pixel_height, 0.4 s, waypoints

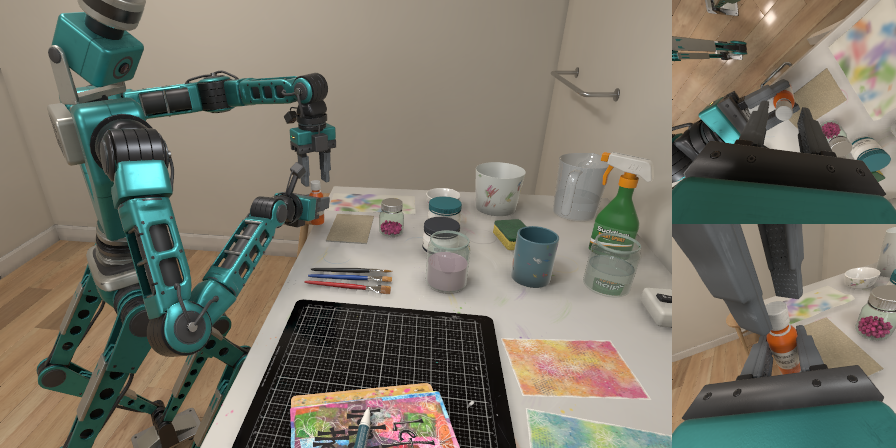R -60 452 1024, 44 28 86, 89 0 -45, 35. L -62 389 1019, 0 100 0, 88 0 47, 42. Camera 532, -1 45 89, 100 3 0

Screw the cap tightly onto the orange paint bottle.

R316200080500500500494 L314182130500500500493
